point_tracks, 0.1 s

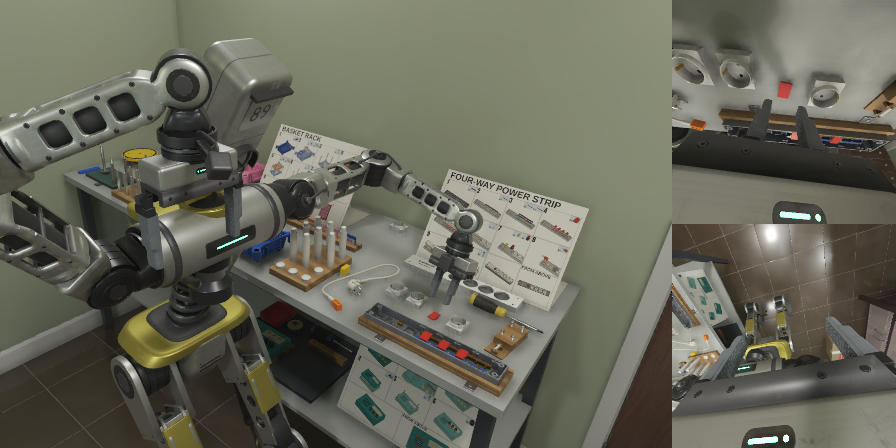R -183 23 649, -5 89 45, -64 31 -70, 110. L 270 188 1281, -30 93 21, 68 36 -64, 34. Base. Camera 793, 5 -89 -45
0: (188.5, 153.3, 0.595)
1: (234.5, 224.9, 0.695)
2: (151.2, 258.6, 0.604)
10: (455.4, 252.9, 1.256)
11: (447.8, 300.2, 1.263)
12: (430.8, 290.7, 1.298)
base: (0.000, 0.000, 0.000)

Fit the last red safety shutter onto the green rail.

0: (188.5, 153.4, 0.595)
1: (234.5, 224.9, 0.695)
2: (151.2, 258.6, 0.604)
10: (454.0, 258.8, 1.265)
11: (446.5, 305.7, 1.273)
12: (429.6, 296.2, 1.307)
